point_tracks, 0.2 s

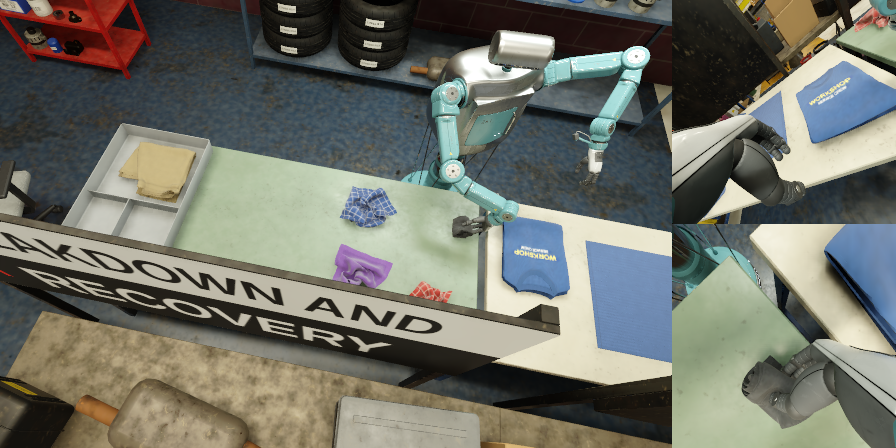R 580 9 1770, -88 12 47, 47 46 75, 11, tips 16 36 123, 21 62 125, 4 63 124. L 1056 -205 1704, -5 46 88, -13 -88 45, 44, tips 15 -18 124, 21 -76 125, 4 -76 126. Base. Camera 1585, 5 -46 -89
0: (492.5, 221.6, 1.714)
1: (463.4, 223.3, 1.758)
2: (464.9, 226.5, 1.782)
3: (0.016, 0.036, 0.123)
4: (0.021, 0.062, 0.125)
5: (0.004, 0.063, 0.124)
10: (597.2, 158.8, 1.598)
11: (576.4, 169.6, 1.719)
12: (582.4, 181.8, 1.690)
13: (0.015, -0.018, 0.124)
14: (0.021, -0.076, 0.125)
15: (0.004, -0.076, 0.126)
base: (0.000, 0.000, 0.000)

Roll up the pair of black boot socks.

0: (492.2, 220.4, 1.705)
1: (464.0, 224.5, 1.767)
2: (465.6, 226.4, 1.780)
3: (0.016, 0.038, 0.122)
4: (0.021, 0.059, 0.124)
5: (0.004, 0.062, 0.124)
10: (597.3, 158.8, 1.598)
11: (576.4, 169.6, 1.719)
12: (582.5, 181.8, 1.690)
13: (0.015, -0.017, 0.124)
14: (0.021, -0.075, 0.125)
15: (0.004, -0.076, 0.125)
